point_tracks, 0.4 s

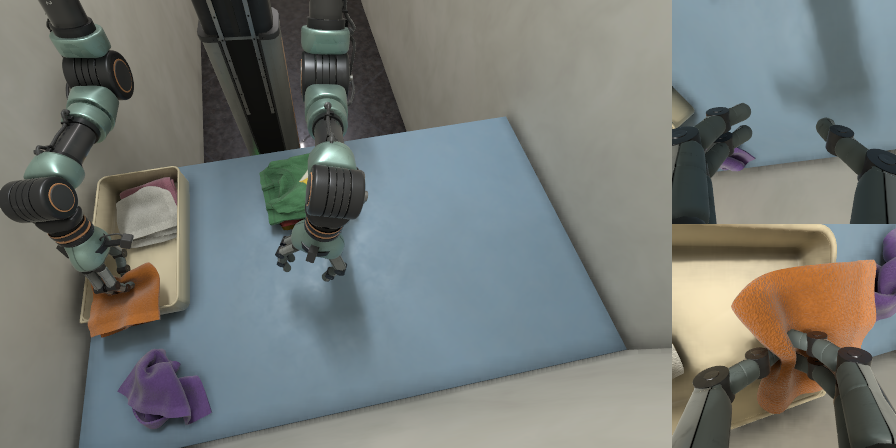R -451 121 675, 8 68 73, 17 71 -68, 2, tips 0 -10 144, 12 9 146, -12 10 145. L -55 87 620, -22 55 80, 94 35 2, 61, tips 0 39 146, 12 -38 147, -12 -38 147. Base. Camera 760, 0 -40 -92
0: (86.6, 244.2, 0.588)
1: (124.9, 275.5, 0.683)
2: (121.9, 284.2, 0.668)
3: (0.000, -0.010, 0.144)
4: (0.012, 0.009, 0.146)
5: (-0.012, 0.010, 0.145)
10: (318.3, 235.2, 0.524)
11: (326.4, 274.6, 0.621)
12: (287.8, 260.1, 0.619)
13: (0.000, 0.039, 0.146)
14: (0.012, -0.038, 0.147)
15: (-0.012, -0.038, 0.147)
base: (0.000, 0.000, 0.000)

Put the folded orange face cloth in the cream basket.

0: (93.2, 239.3, 0.602)
1: (129.7, 270.4, 0.697)
2: (127.3, 278.0, 0.684)
3: (0.000, 0.014, 0.129)
4: (0.012, -0.011, 0.135)
5: (-0.012, -0.008, 0.135)
10: (318.4, 235.3, 0.524)
11: (326.5, 274.6, 0.621)
12: (287.8, 260.1, 0.619)
13: (0.000, 0.040, 0.146)
15: (-0.012, -0.039, 0.147)
